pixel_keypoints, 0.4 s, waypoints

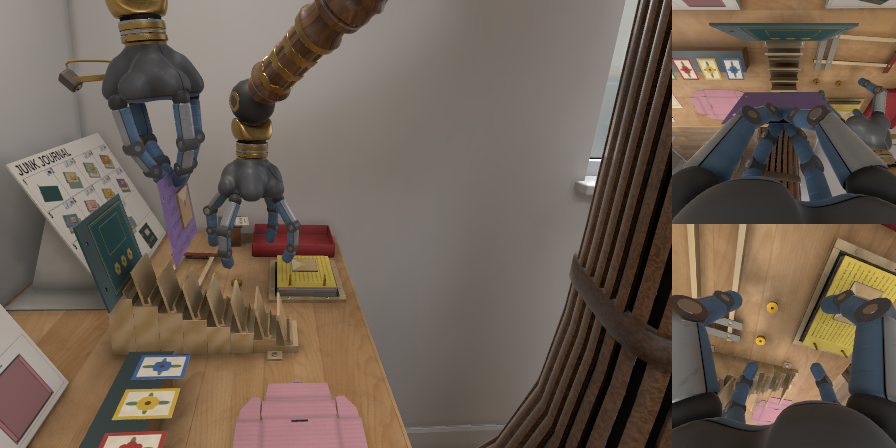R -171 45 930, -7 95 30, 93 17 -32, 147, tips 0 -86 179, 78 0 179, 0 81 179, -78 0 179. L -242 -73 685, 8 94 32, -79 -13 60, 1, tips 0 9 178, 10 -1 179, 0 -12 178, -11 -1 179. Base. Camera 434, 6 -95 -30

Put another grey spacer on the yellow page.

R366458464329542443407554489t500504500i495500500m500494500r505500500 L315272393328411398335413400t501478485i470502479m501530479r532501477 B500500500
